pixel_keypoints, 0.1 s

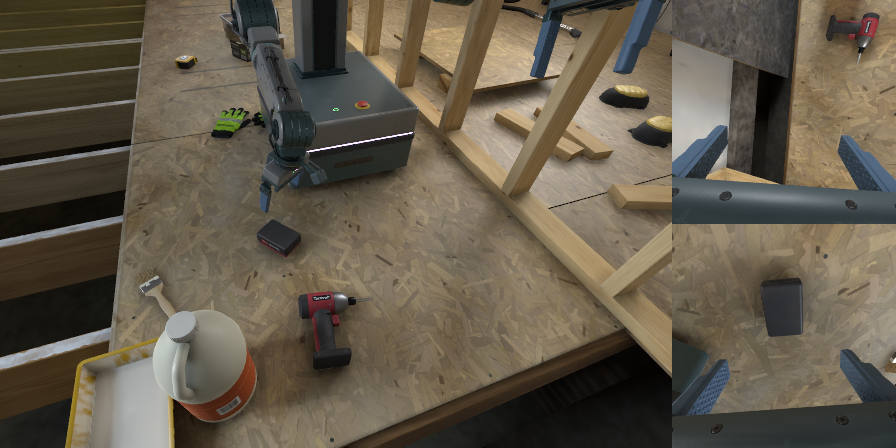R -137 -77 823, -26 53 81, -54 61 -58, 110. L 327 -214 448, -14 94 32, -31 -35 88, 110. Camera 773, 3 -68 -73

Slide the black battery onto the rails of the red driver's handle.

R452420531461446526429489529 L759152554
